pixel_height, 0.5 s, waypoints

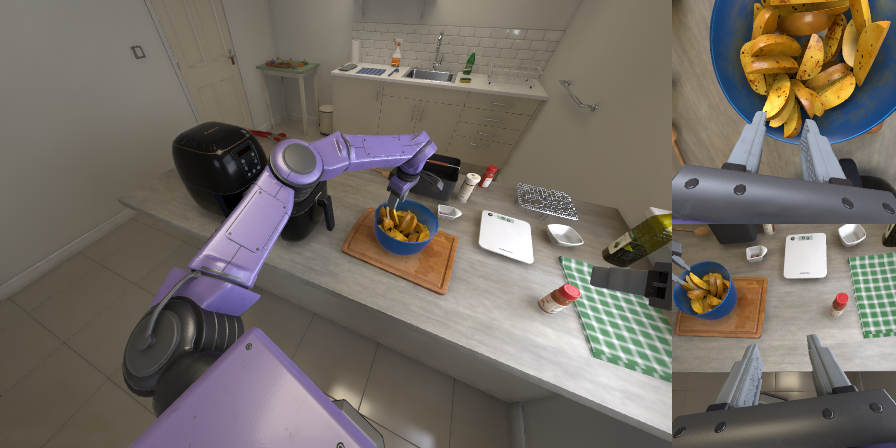R 398 274 153, 18 76 62, 96 0 -28, 50. L 199 481 568, -2 98 20, -71 13 -70, 39. Base. Head 38 46. Camera 644, 0 72 69, 100 0 0

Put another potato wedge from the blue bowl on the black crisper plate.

R629282370 L397202150492528511500 E495500
